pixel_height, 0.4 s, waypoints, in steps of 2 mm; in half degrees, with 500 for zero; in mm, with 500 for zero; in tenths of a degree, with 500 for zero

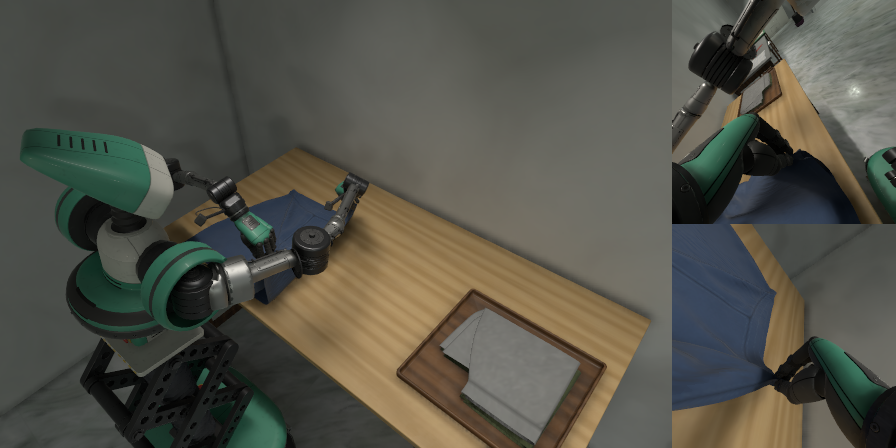R -1 1052 1252, 26 94 20, -54 -3 84, 0, tips 15 39 124, 21 52 126, 6 51 126, -13 47 122, -28 49 110. L -260 960 924, 7 100 -6, -79 9 61, 0, tips 14 -41 125, 20 -54 126, 5 -52 126, -13 -47 122, -28 -49 109. Base. Camera 1930, -3 67 74, 100 5 0

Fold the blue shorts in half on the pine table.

R348201446498499496501t506537480i498477489m499489493r500500500l500500500 L252245502497502497500t506461479i499522490m500511494r500499500l500500500 B500500500
